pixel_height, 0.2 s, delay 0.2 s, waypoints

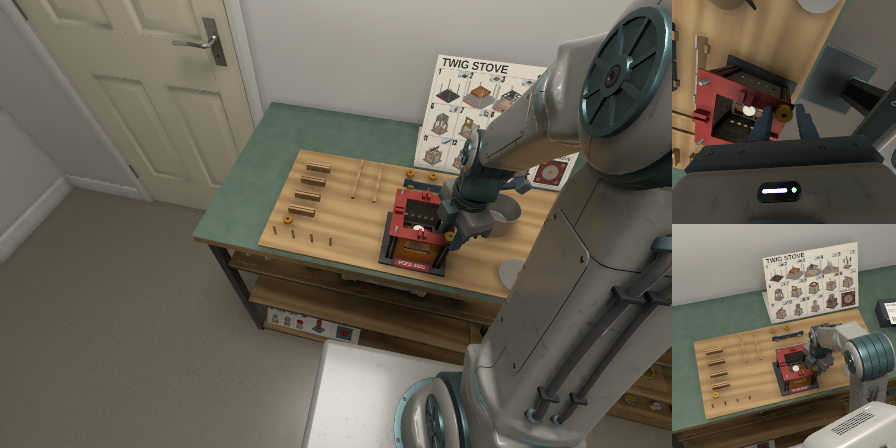R 235 566 372, 1 100 0, 24 0 -97, 34. Camera 710, 0 81 58, 100 0 0

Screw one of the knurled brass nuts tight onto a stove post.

R450236145499443500500
